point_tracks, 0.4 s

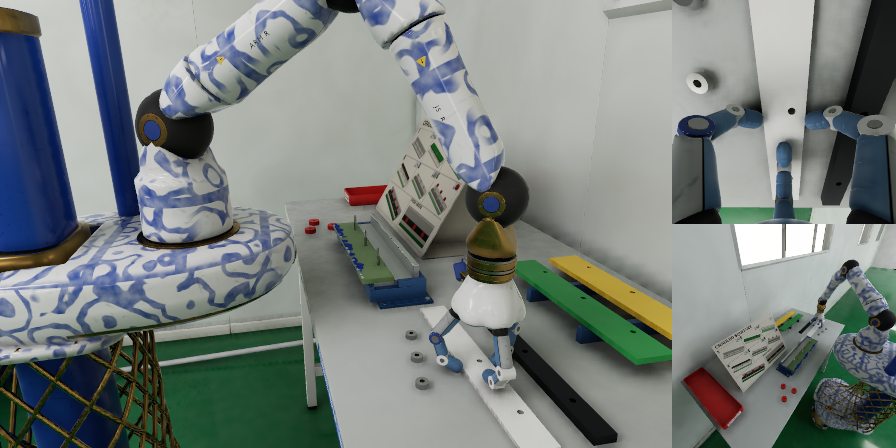R 201 206 659, 3 95 31, 93 9 -36, 41, tips 0 -34 135, 29 17 134, -16 10 129. Base. Camera 406, -4 -95 -30
0: (487.6, 293.9, 0.621)
1: (458.5, 368.4, 0.669)
2: (504.6, 377.4, 0.648)
3: (0.000, -0.034, 0.135)
4: (0.029, 0.017, 0.134)
5: (-0.016, 0.010, 0.129)
base: (0.000, 0.000, 0.000)

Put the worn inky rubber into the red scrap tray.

0: (488.1, 287.3, 0.618)
1: (452.9, 361.5, 0.669)
2: (511.8, 372.6, 0.642)
3: (0.000, -0.040, 0.140)
4: (0.031, 0.018, 0.138)
5: (-0.030, 0.017, 0.137)
